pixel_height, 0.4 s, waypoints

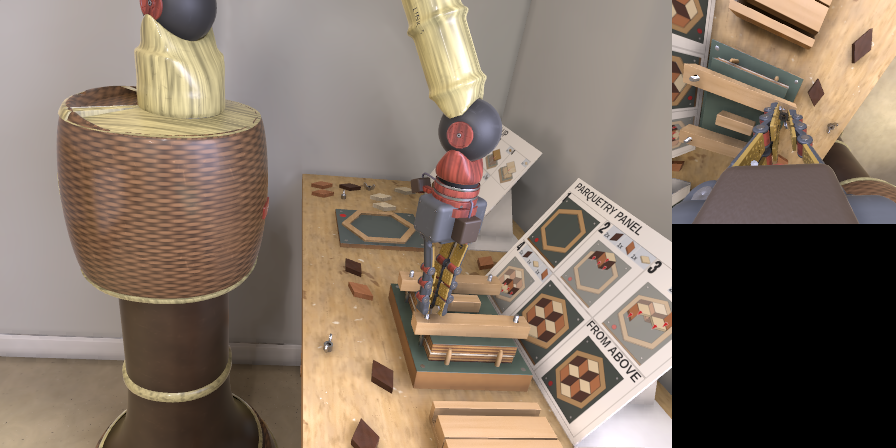R 193 428 645, -1 100 1, -88 0 -48, 13. Base. Camera 556, 4 43 90, 100 -10 0

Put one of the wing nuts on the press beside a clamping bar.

R428303120500533500487 B500500500
